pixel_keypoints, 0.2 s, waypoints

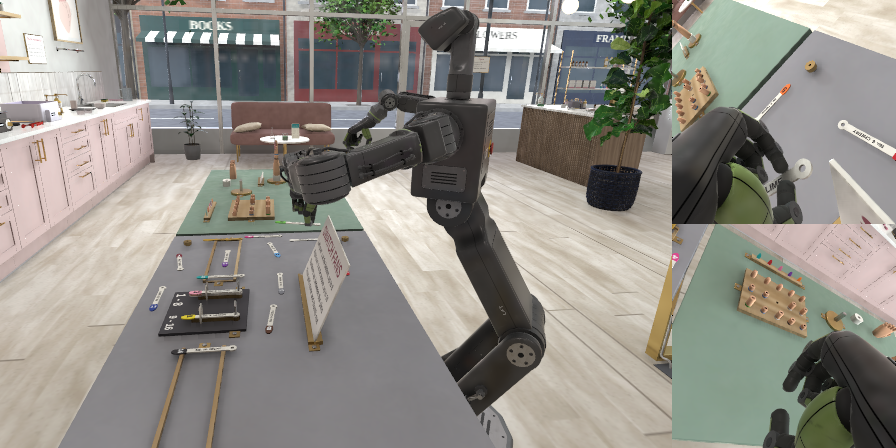R 80 -274 1735, -3 95 32, -98 -9 17, 8, tips 18 30 107, 18 63 108, 6 43 74, -10 41 66, -21 39 60. L -73 5 1290, -2 95 32, -10 32 -94, 1, tips 18 -34 106, 19 -57 108, 7 -44 67, -10 -41 60, -22 -40 54. Base. Camera 561, 2 -95 -32

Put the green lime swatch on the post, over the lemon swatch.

R521344500522392500517391499t500499500i500500500m500500500r500500500l501500499 L461438462462503465462501460t500497499i500503499m500500500r500500500l500500500 B500500500
